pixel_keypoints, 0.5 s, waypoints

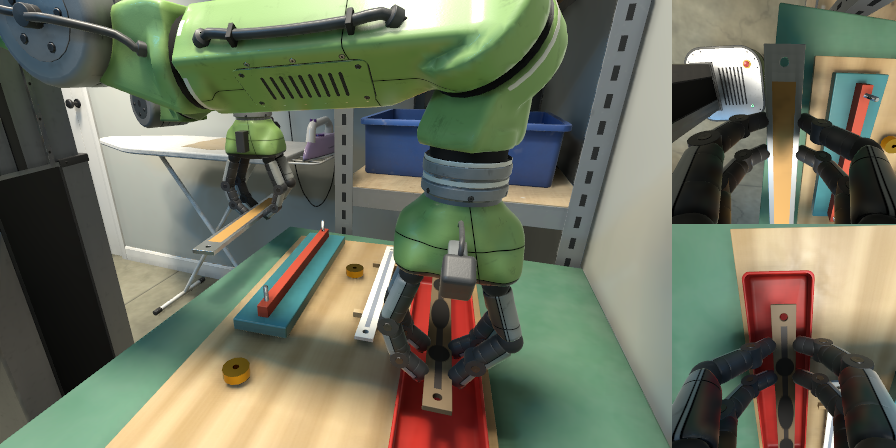R 92 116 324, 0 93 37, -96 -10 25, 14, tips 18 -14 144, 18 16 145, -18 16 145, -18 -15 145. L -130 -29 634, 1 93 36, 96 9 -25, 24, tips 18 19 145, 18 -21 146, -18 -21 146, -18 20 145. Base. Camera 297, -1 -93 -37

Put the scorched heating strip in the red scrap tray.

R622517500617705504594699494t500537473i500447453m500448454r500552454 L418368501432474503417473498t500460472i500556453m500556453r500446457 B500500500
